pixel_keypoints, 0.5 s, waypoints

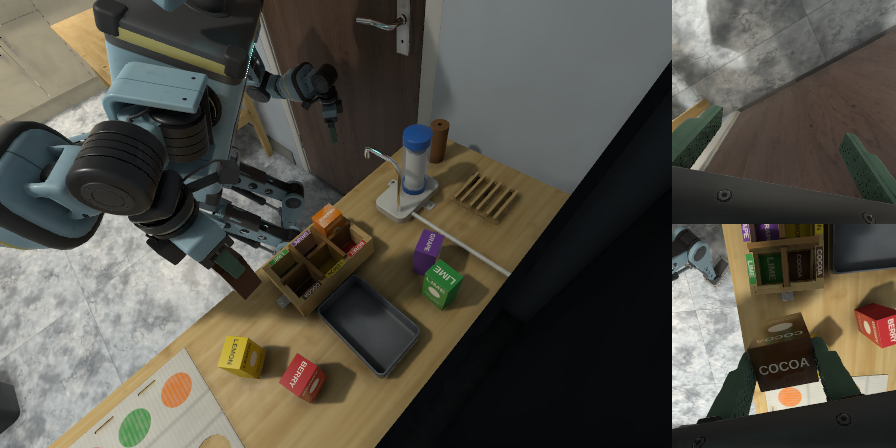R -173 55 482, 19 52 83, 77 44 -45, 50. L -7 -367 1213, 15 57 81, -3 -81 58, 110. Base. Camera 1399, -15 -57 -81

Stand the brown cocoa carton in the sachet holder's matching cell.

R370472531411516524412567510 L492317500 B500500500
